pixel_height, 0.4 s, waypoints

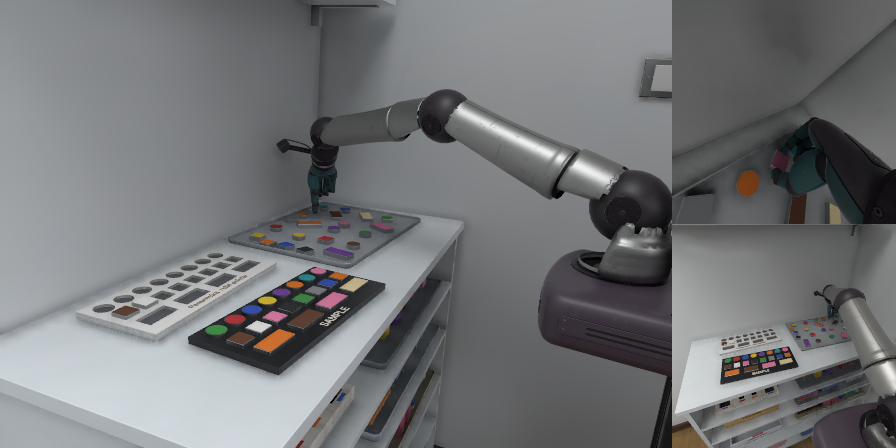R -41 337 1383, 0 100 0, -7 0 100, 11, tips 15 29 124, 15 67 125, 6 43 68, -10 40 61, -21 40 55. Base. Camera 362, 1 27 96, 100 -5 0

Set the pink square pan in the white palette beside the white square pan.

R305198057500487500489t501510498i501491497m500500495r500501495l500501497 B500500500
